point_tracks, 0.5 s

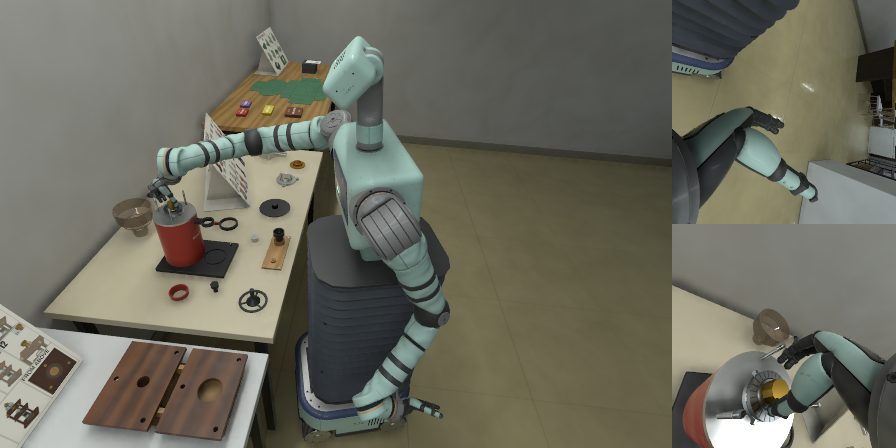R -543 -70 1137, -5 78 62, -77 -43 48, 48, tips 0 4 103, 18 64 105, 3 65 105. L 275 510 965, 95 17 -24, -18 -32 -93, 81, tips 13 10 103, 18 -89 104, 3 -90 105. Base. Camera 1633, 5 -78 -62
0: (155.1, 168.1, 1.063)
1: (170.8, 205.4, 1.121)
2: (159.4, 197.0, 1.154)
3: (0.000, 0.004, 0.103)
4: (0.018, 0.064, 0.105)
5: (0.003, 0.065, 0.105)
10: (392.5, 398.1, 0.995)
11: (438.1, 414.4, 0.918)
12: (435.0, 407.9, 1.012)
13: (0.013, 0.010, 0.103)
14: (0.018, -0.089, 0.104)
15: (0.003, -0.090, 0.105)
base: (0.000, 0.000, 0.000)

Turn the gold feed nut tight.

0: (155.1, 164.5, 1.079)
1: (169.5, 200.8, 1.140)
2: (160.1, 193.9, 1.167)
3: (0.017, 0.017, 0.104)
4: (0.018, 0.064, 0.106)
10: (392.3, 398.3, 0.994)
11: (438.0, 414.6, 0.918)
12: (434.9, 408.1, 1.012)
